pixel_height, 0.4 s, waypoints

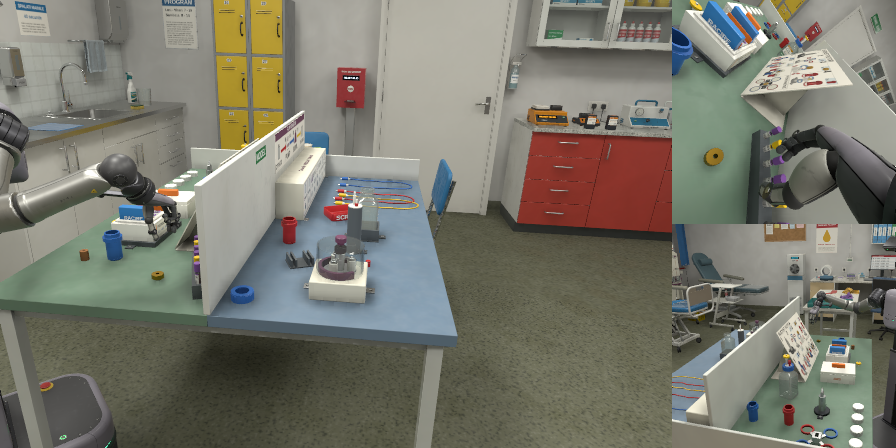R -399 418 1051, 9 100 1, 40 -5 91, 39, tips 12 14 104, 20 66 105, 5 65 106, -8 34 55. Base. Camera 560, 1 34 94, 100 -3 0

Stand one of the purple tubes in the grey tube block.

R193251113500525492501t500501500i500500500m500500500r500500500 B500500500
